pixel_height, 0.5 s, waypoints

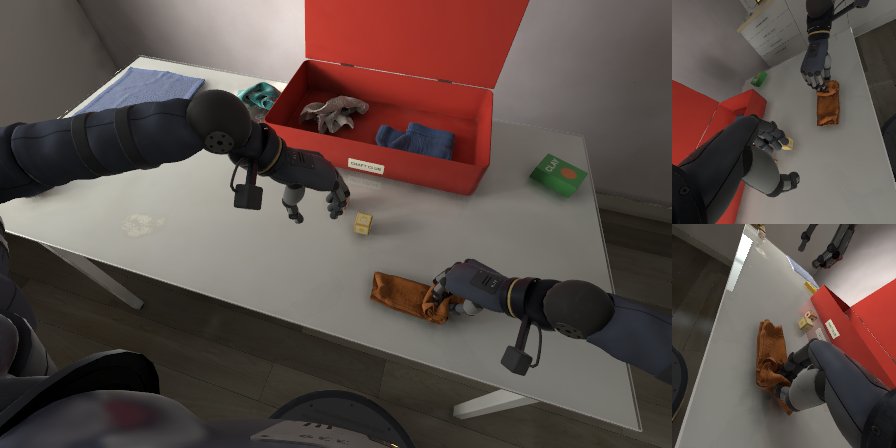R 204 576 222, -9 99 9, -72 -13 69, 5, tips 15 34 124, 20 56 125, 4 54 126, -13 49 122, -27 50 109. L -34 438 327, 0 100 0, -97 0 -24, 44, tips 15 -17 124, 21 -77 125, 4 -76 125, -13 -77 121, -28 -79 109. Base. Head 15 55. Camera 600, 0 82 57, 100 0 0

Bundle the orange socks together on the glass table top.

R444299038498497497495t502525491i500487496m501492496r500499500l500499500 L315213161500500500501t500500500i500500500m500500500r500500500l500500500
